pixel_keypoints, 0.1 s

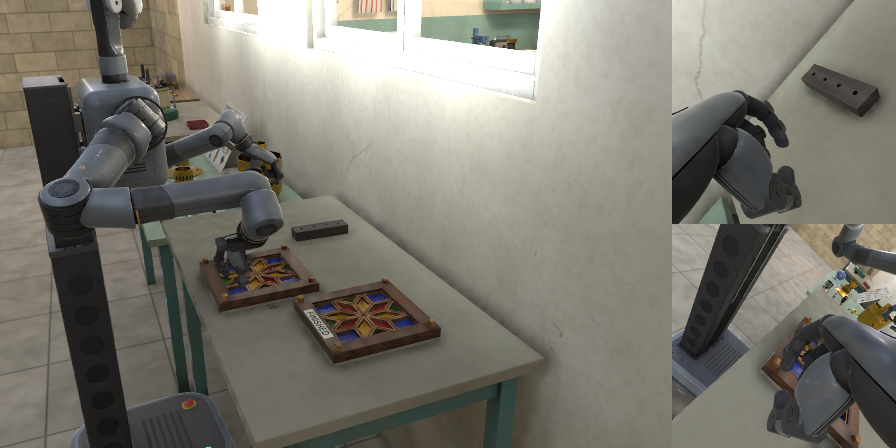R -222 122 1326, -4 90 42, -56 -37 74, 10, tips 17 27 107, 26 65 109, 6 44 75, -13 40 67. L -221 -124 1939, 2 93 37, -99 6 -10, 10, tips 18 -28 108, 26 -65 109, 6 -43 74, -13 -40 66. Base. Camera 1547, -2 -93 -37

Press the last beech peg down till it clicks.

done
